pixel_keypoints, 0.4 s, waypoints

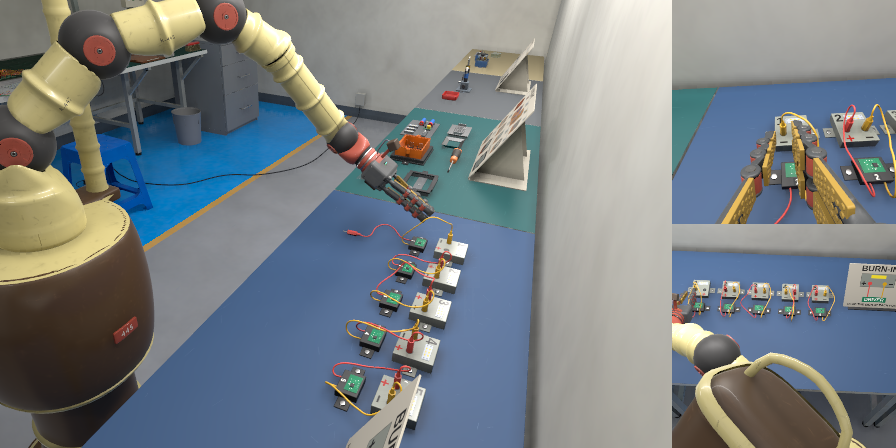R 224 -37 1154, 76 66 -1, -40 44 -80, 20. Base. Camera 639, 5 -86 -50

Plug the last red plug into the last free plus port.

R543398477569455500564464500 B500500500
